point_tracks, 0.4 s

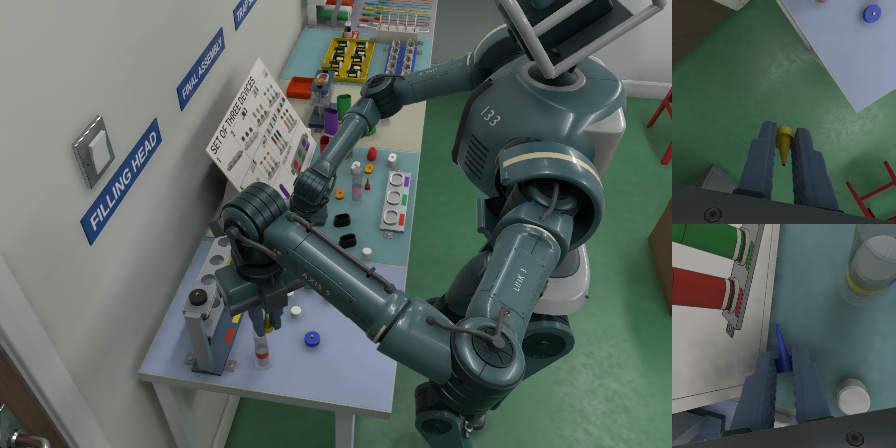R -101 19 1387, -24 46 85, 97 2 26, 14. L -98 141 821, -1 73 68, 87 -33 37, 14. Base. Camera 991, 0 -73 -69
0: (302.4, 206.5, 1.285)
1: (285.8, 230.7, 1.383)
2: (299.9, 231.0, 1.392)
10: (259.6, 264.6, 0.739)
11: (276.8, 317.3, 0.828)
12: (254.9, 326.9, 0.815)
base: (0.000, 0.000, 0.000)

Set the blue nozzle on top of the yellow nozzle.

0: (311.3, 213.0, 1.236)
1: (296.2, 239.3, 1.334)
2: (308.2, 237.1, 1.344)
10: (259.5, 264.6, 0.739)
11: (275.2, 317.9, 0.827)
12: (256.3, 326.1, 0.816)
